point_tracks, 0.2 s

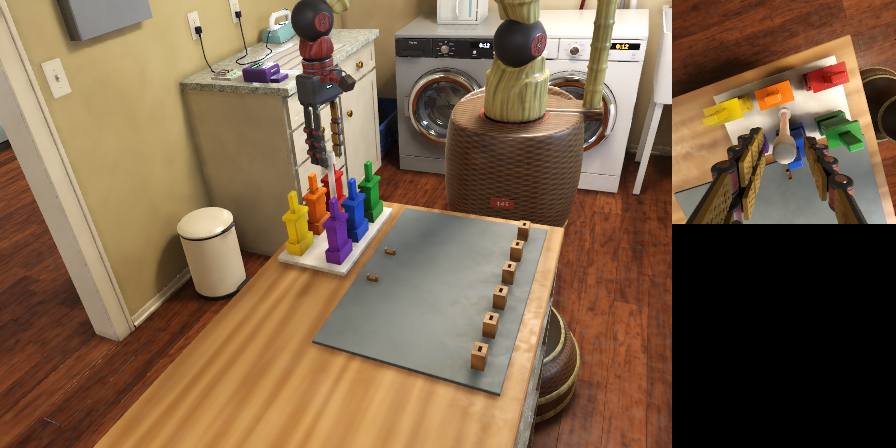R -16 -156 1180, 10 85 52, 67 -44 59, 44. Base. Camera 708, -10 -84 -53
0: (321.6, 98.2, 1.118)
1: (317.6, 156.8, 1.161)
2: (337.7, 146.1, 1.199)
base: (0.000, 0.000, 0.000)

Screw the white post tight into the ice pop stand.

0: (321.0, 98.1, 1.118)
1: (322.2, 154.1, 1.171)
2: (332.2, 148.7, 1.190)
